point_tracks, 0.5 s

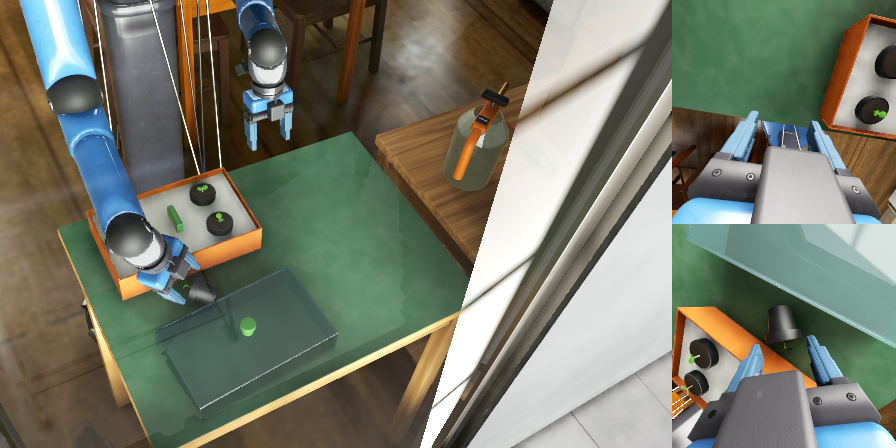R -296 112 1386, 23 42 88, -33 88 -33, 63. L -147 -189 1546, -6 70 71, -86 33 -39, 70. Base. Camera 1239, 12 -62 -77
0: (155.9, 257.6, 1.280)
1: (192.1, 261.2, 1.400)
2: (175.0, 300.0, 1.372)
10: (267.0, 90.6, 1.460)
11: (248.8, 142.4, 1.528)
12: (285.9, 130.7, 1.563)
base: (0.000, 0.000, 0.000)

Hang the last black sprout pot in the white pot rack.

0: (162.9, 263.3, 1.306)
1: (197.9, 266.6, 1.425)
2: (181.2, 304.7, 1.398)
10: (266.9, 90.6, 1.460)
11: (248.7, 142.3, 1.528)
12: (285.8, 130.7, 1.563)
